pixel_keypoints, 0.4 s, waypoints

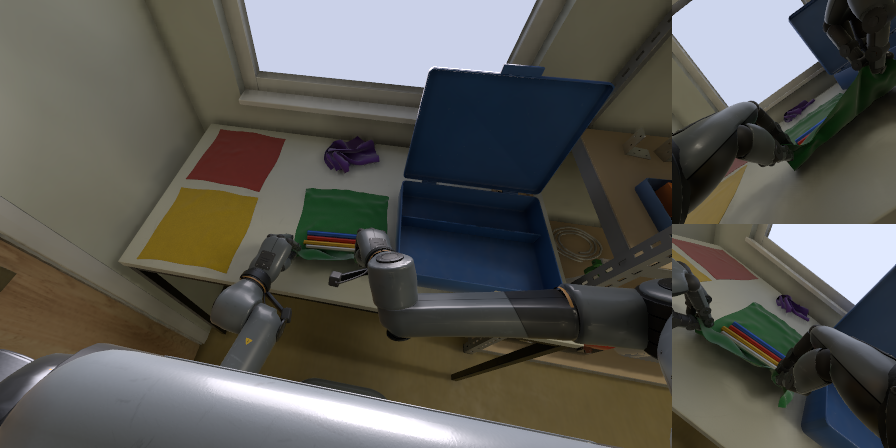R 57 79 671, -10 45 89, 4 -89 46, 0, tips 15 42 123, 24 49 124, 6 50 126, -13 47 121. L -105 67 720, 23 1 97, -23 97 5, 0, tips 17 -41 125, 24 -54 126, 6 -50 125, -13 -47 121. Base. Head 10 56. Camera 1476, 0 -56 -83

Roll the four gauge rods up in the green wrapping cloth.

R534517499t505526488i499484493m500490495r500500500 L436545500t504469486i499519492m500509495r500500500 B500500500
